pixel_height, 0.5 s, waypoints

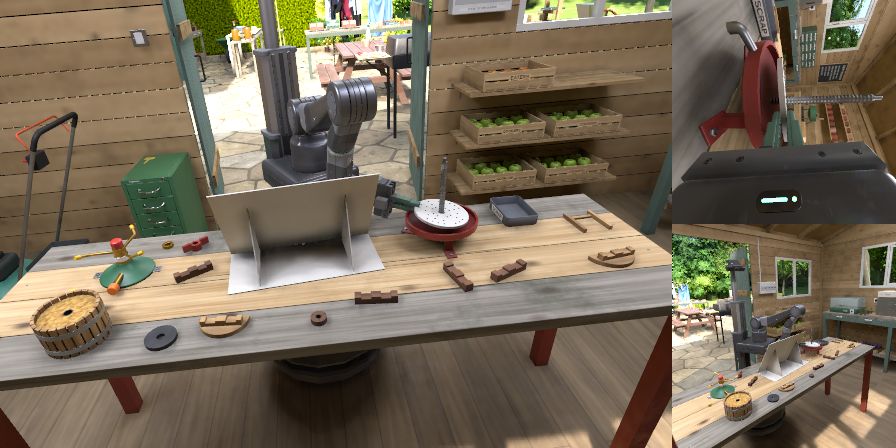R 197 571 1075, 90 14 -42, 13 -99 -5, 7. Base. Camera 663, -3 50 87, 100 7 0

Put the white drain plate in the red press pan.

R414206089512500527515 B500500500
